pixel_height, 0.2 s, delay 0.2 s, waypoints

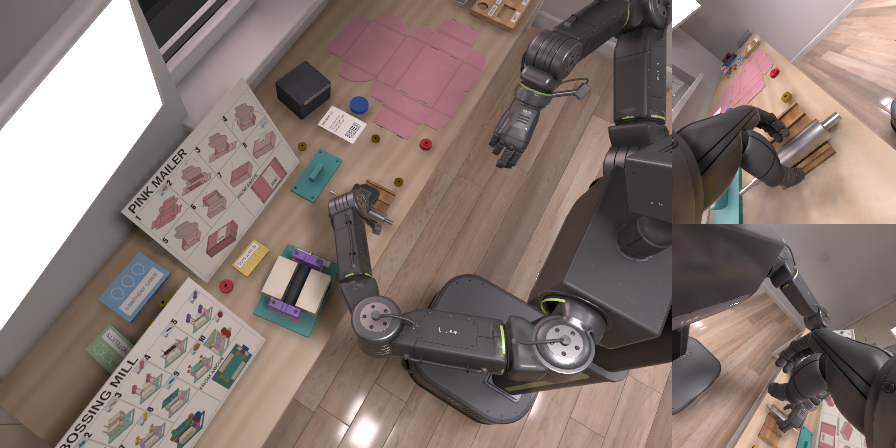R 357 806 485, 1 100 0, -42 1 -91, 22, tips 13 22 105, 20 57 106, 5 57 105, -8 34 56, -18 33 50. L 105 1141 518, 0 100 1, -49 0 -87, 46, tips 13 -10 104, 20 -69 105, 5 -69 105, -8 -33 55, -18 -33 51. Base. Camera 1178, 2 92 38, 100 -2 0

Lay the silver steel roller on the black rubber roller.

R506154371500500500501t500501500i500499500m500500500r500500500l500500500 L365209029499500500499t500500500i500501500m500500500r500499500l500500499 B500500500
